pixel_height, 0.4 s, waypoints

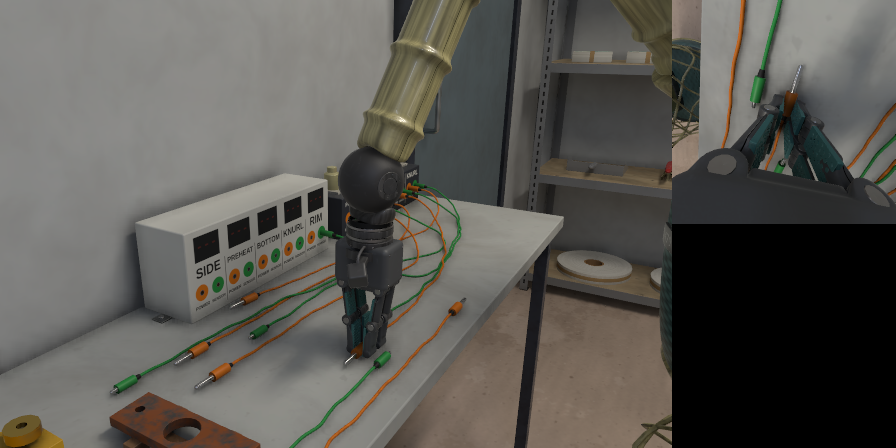R 41 415 729, -2 100 -1, -85 -1 53, 12. Camera 433, 0 32 95, 100 1 0

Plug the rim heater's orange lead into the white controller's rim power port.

R365293080499507500488
